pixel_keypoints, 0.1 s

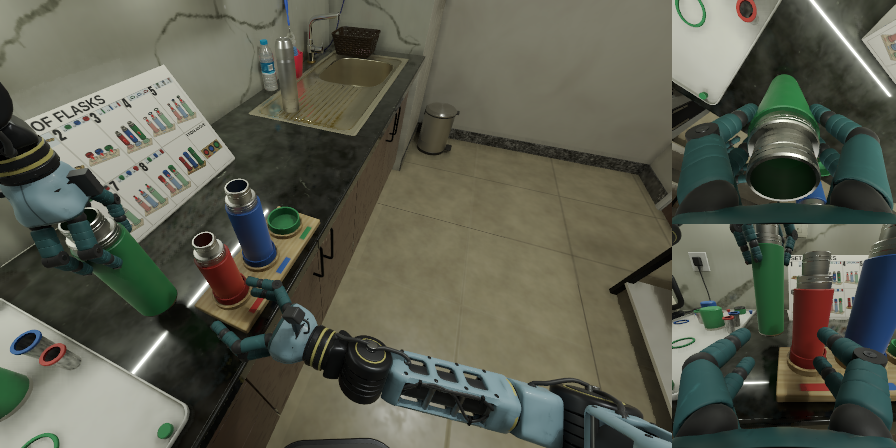R -160 142 455, -91 -30 27, 41 -67 62, 69, tips 19 -42 131, 19 43 132, -19 42 131, -19 -43 132. L -340 32 401, 1 69 73, -30 -69 66, 51, tips 19 33 131, 19 -34 131, -19 -34 131, -19 34 131. Base. Camera 1369, 0 -68 -74

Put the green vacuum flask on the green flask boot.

R467670500388660503419595496t500500500i500500500m500501500r500500500 L244371593300457560293492592t500481496i501531491m501530491r501470491 B500500500
